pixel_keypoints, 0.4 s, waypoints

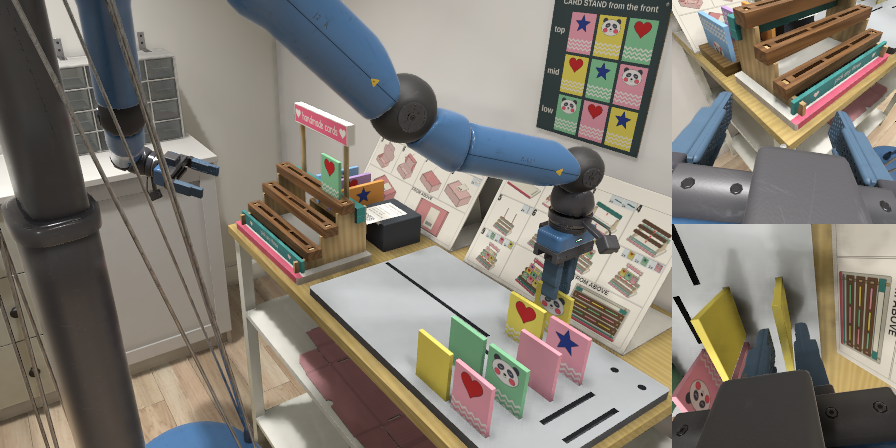R 390 114 1013, 0 90 44, 85 -23 47, 22. L -332 -110 1466, 95 30 -5, -22 59 -77, 94. Base. Camera 666, -1 -90 -44

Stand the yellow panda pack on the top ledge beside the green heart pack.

R729504500712597503722590496 L327414501361453500379417500 B500499500
